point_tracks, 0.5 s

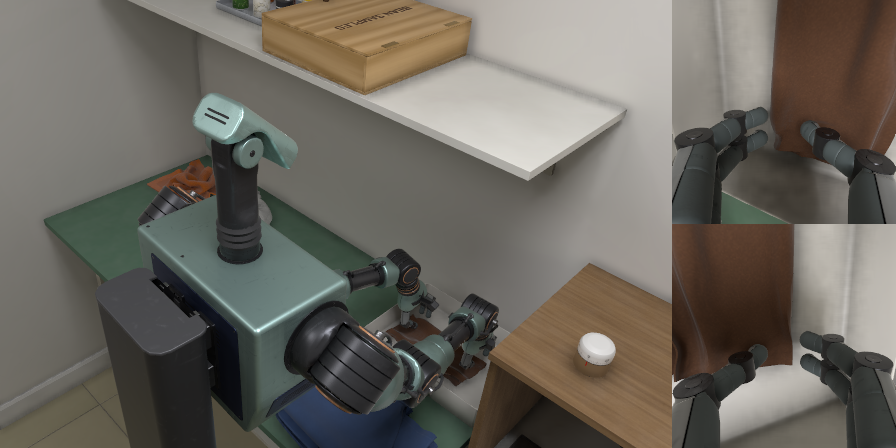R 356 334 1633, 16 57 80, 67 -66 34, 29, tips 0 -24 146, 12 22 147, -12 22 147. L 225 253 1738, 28 63 72, -66 67 -33, 29, tips 0 24 145, 12 -22 147, -12 -22 147. Base. Camera 1243, 4 -81 -58
0: (476.5, 334.4, 1.536)
1: (469.9, 362.0, 1.625)
2: (481.5, 347.8, 1.641)
3: (0.000, -0.024, 0.146)
4: (0.012, 0.022, 0.147)
5: (-0.012, 0.022, 0.147)
10: (409.9, 292.2, 1.651)
11: (412.9, 323.4, 1.730)
12: (424.1, 310.3, 1.746)
13: (0.000, 0.024, 0.145)
14: (0.012, -0.022, 0.147)
15: (-0.012, -0.022, 0.147)
base: (0.000, 0.000, 0.000)

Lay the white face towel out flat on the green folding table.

0: (479.9, 325.6, 1.519)
1: (471.6, 354.4, 1.607)
2: (483.2, 340.4, 1.624)
4: (0.012, 0.023, 0.147)
5: (-0.012, 0.023, 0.147)
10: (410.5, 282.3, 1.638)
11: (413.7, 316.1, 1.712)
12: (425.2, 303.2, 1.729)
14: (0.012, -0.023, 0.147)
15: (-0.012, -0.023, 0.147)
